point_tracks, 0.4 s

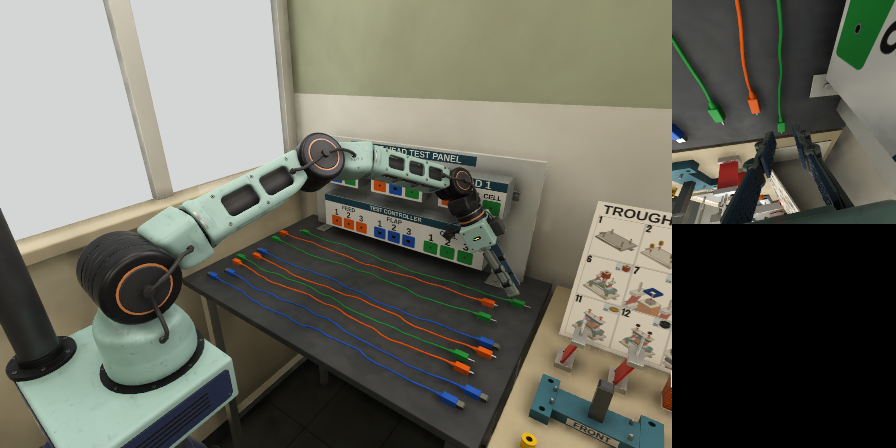R 421 143 893, 53 84 11, 45 -38 81, 31. Base. Camera 570, -3 -91 -41
0: (485.2, 240.7, 0.880)
1: (508.8, 287.8, 0.873)
2: (510.2, 277.0, 0.914)
base: (0.000, 0.000, 0.000)

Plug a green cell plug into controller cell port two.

0: (485.3, 241.7, 0.883)
1: (509.0, 288.7, 0.874)
2: (510.5, 277.9, 0.915)
